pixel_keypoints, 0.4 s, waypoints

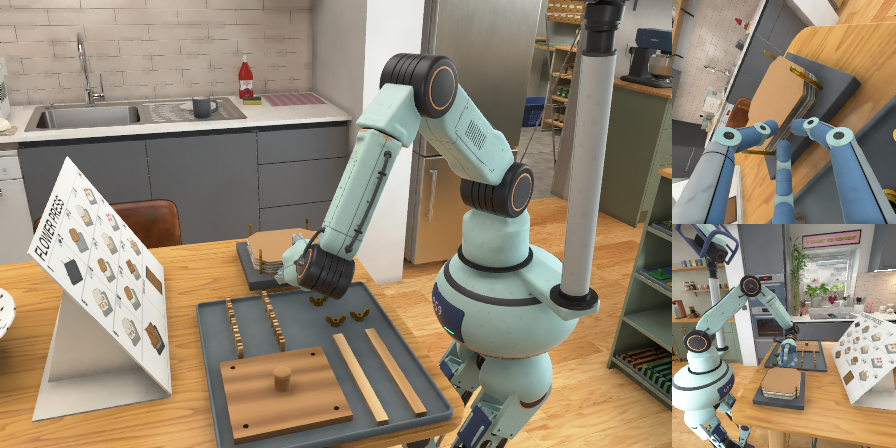R -80 76 1144, -25 0 97, 11 99 3, 19, tips 0 -16 147, 15 9 147, -16 9 147. Base. Camera 1545, 2 -91 -40

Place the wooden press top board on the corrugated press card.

R472557496459539497461562497t500500500i499499500m502499500 B500500500
